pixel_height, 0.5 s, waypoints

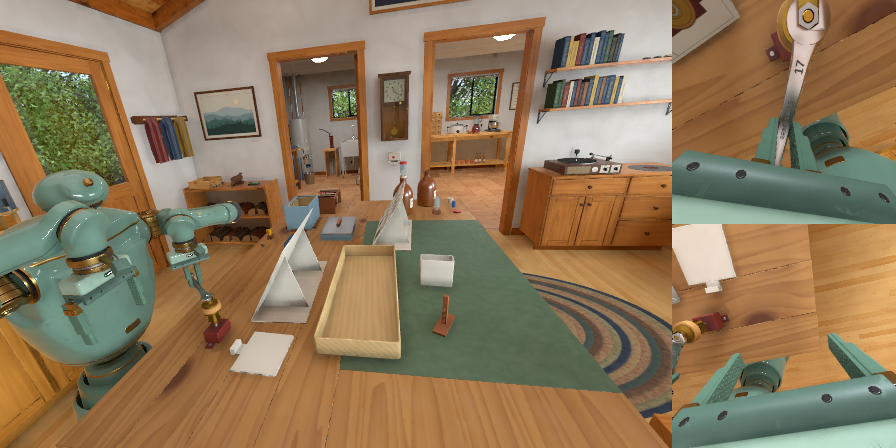R -488 357 480, 0 100 0, -14 0 -99, 110. L -507 476 802, -2 100 -2, -76 -2 -65, 16. Base. Camera 630, -3 36 93, 100 8 0

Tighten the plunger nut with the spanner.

R117316272500500500501 L217275155500568496484 B500500500
